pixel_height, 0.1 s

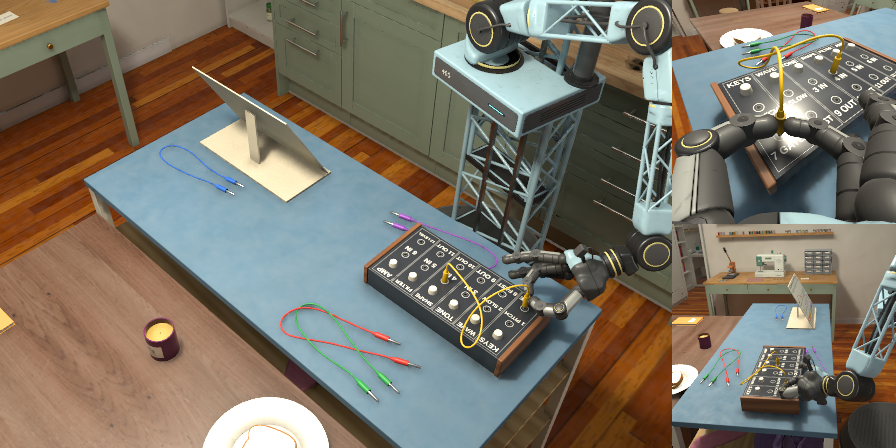R 422 1228 1010, -90 40 -15, -16 1 99, 5, tips 0 -19 159, 30 94 176, 0 10 160, -30 94 176. Base. Camera 1325, 0 70 71, 100 0 0

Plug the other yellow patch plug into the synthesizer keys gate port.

R526295100501500494502t500499500m500501500r500500500 B500500500
